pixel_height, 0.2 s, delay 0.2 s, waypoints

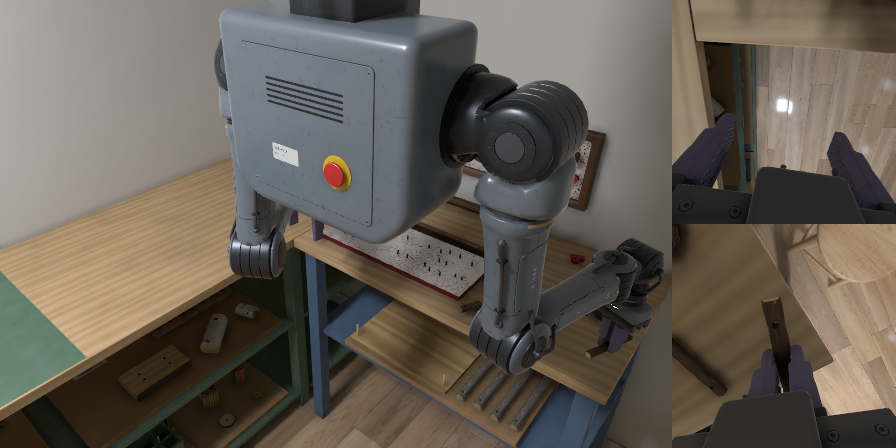R 554 800 822, 0 100 0, 43 0 -90, 14. L -94 740 1199, 0 100 0, 66 0 -75, 94. Base. Camera 869, -1 52 85, 100 2 0

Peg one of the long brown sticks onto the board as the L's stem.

R609342069500500500486 L304227129500500500500 B503537548
